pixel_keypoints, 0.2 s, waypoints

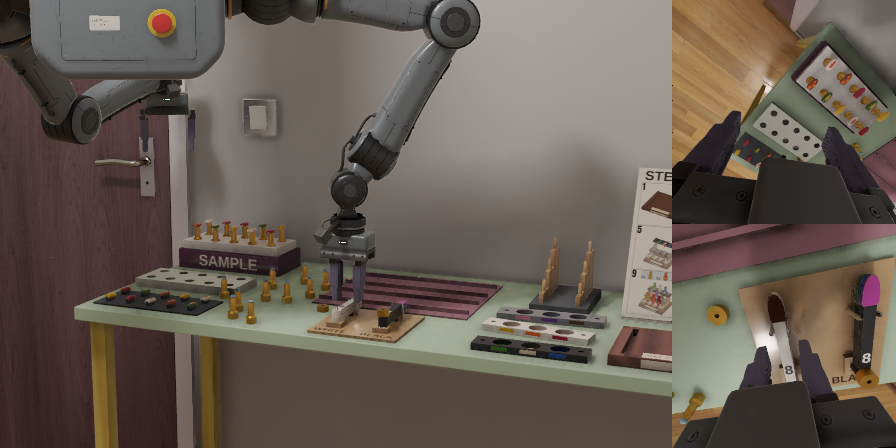R 23 136 2096, 0 98 19, 92 8 -38, 34. L -384 -179 2493, 0 98 19, 99 -2 12, 94. Base. Camera 582, 0 -98 -19

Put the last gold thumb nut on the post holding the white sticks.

R508503503495592500521593506 L331304500 B500500500
